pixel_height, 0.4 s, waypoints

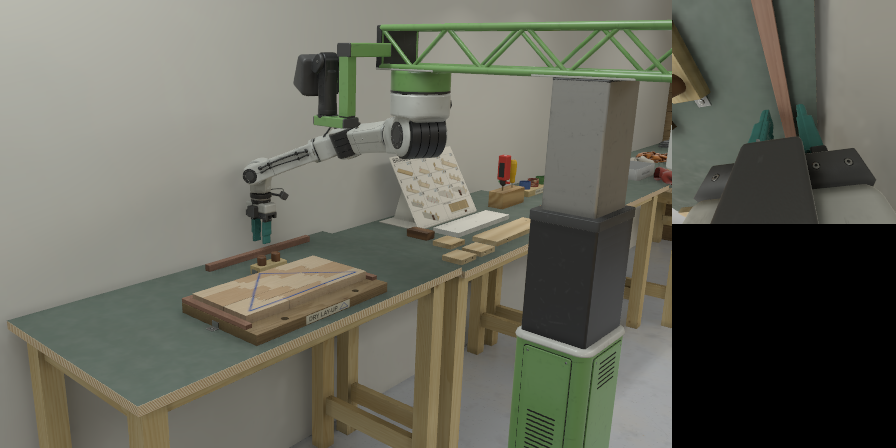R -238 620 2105, -1 100 0, -75 0 67, 36. Base. Camera 677, 0 26 97, 100 -1 0

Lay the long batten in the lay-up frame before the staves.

R260249018500500500500 B500500500
